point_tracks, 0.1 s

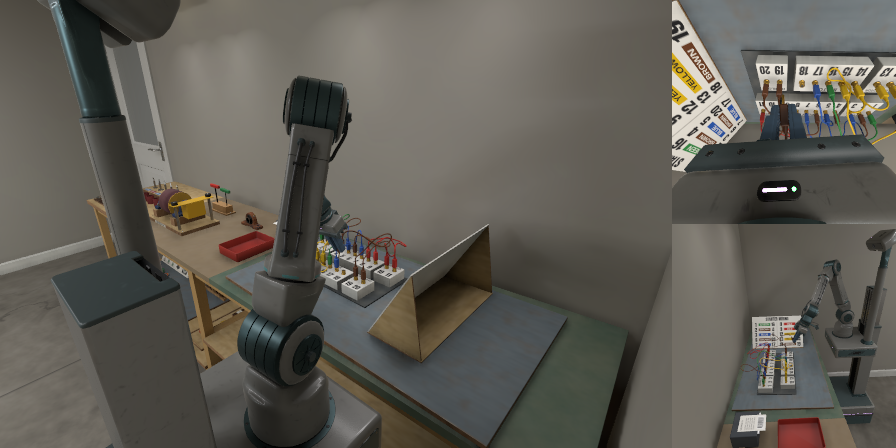R 8 68 1057, 37 70 61, -75 -15 64, 12. Base. Camera 629, -4 -93 -36
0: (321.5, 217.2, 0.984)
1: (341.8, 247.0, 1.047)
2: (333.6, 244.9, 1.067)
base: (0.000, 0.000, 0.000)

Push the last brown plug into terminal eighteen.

0: (319.3, 221.7, 1.003)
1: (341.2, 245.2, 1.077)
2: (336.4, 243.7, 1.091)
